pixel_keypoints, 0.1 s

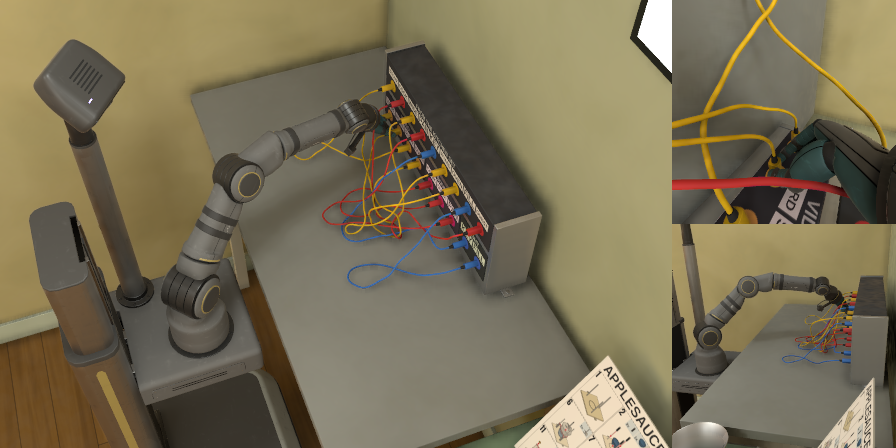R 135 -229 2160, 73 37 58, -29 -61 74, 4, tips 12 27 105, 13 50 106, 6 37 52. Base. Camera 1580, -2 -64 -77

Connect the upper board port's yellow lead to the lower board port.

R519329500556367499551356501t500498500i500501500m500500500 B500500500
